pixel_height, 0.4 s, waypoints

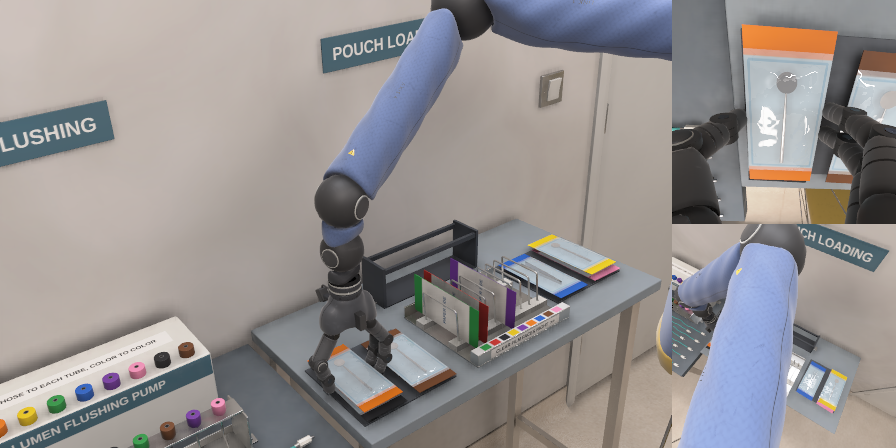R -22 826 1052, 1 100 0, 82 -1 57, 85, tips 0 -54 177, 15 53 178, -15 53 178. Base. Camera 859, -3 44 90, 100 6 0

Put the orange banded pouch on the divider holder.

R351362053500500500484t500504500i500497500m500497500 B500500500
